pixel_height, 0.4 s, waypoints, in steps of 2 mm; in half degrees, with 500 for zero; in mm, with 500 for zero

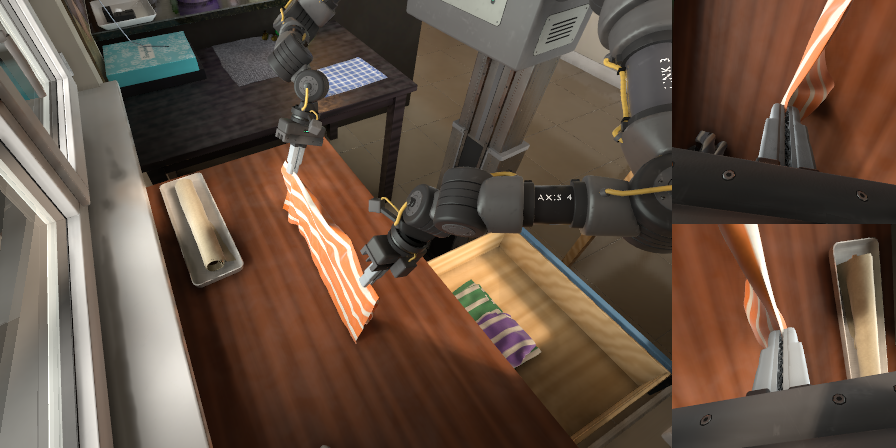R -118 634 733, -28 87 -41, -79 -45 -42, 2. L 56 635 400, -46 88 -7, 79 45 43, 2. Camera 1606, -1 76 65, 100 1 0

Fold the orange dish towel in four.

R285169496494501510498 L362285495495500510499
